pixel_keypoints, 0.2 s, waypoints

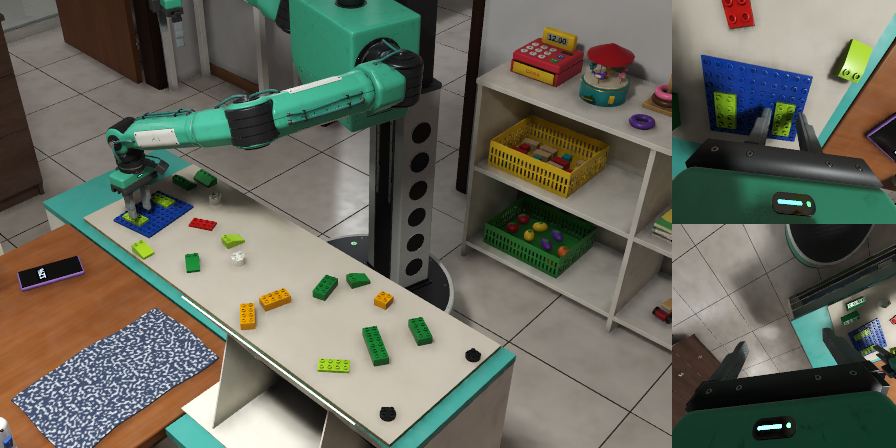R -451 -520 2238, 2 80 59, 51 50 -70, 110. L -490 -38 2034, 1 82 58, -57 48 -67, 38. Base. Camera 1224, -1 -81 -59

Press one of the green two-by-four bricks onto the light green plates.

R331155500328205500345229500 L315420484308494479334469490 B500499500
